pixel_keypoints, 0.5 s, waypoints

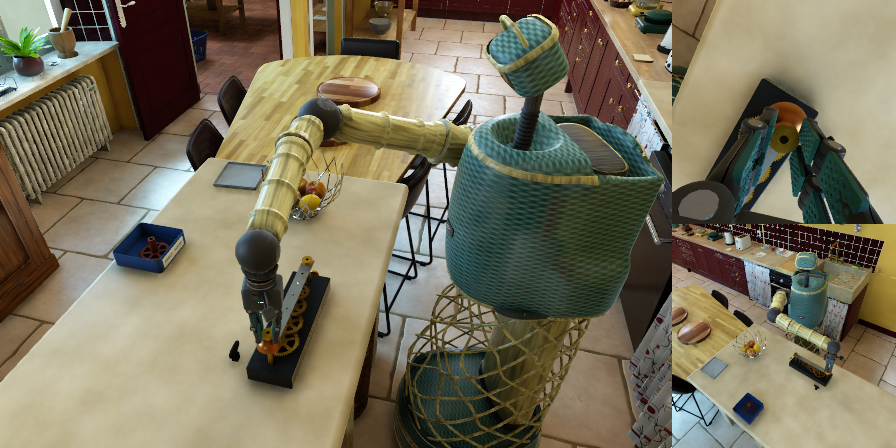R -153 237 1109, 0 80 61, -100 0 0, 25. Base. Camera 1037, 0 -79 -61

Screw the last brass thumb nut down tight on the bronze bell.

R427599500434664489428648511 B500500500
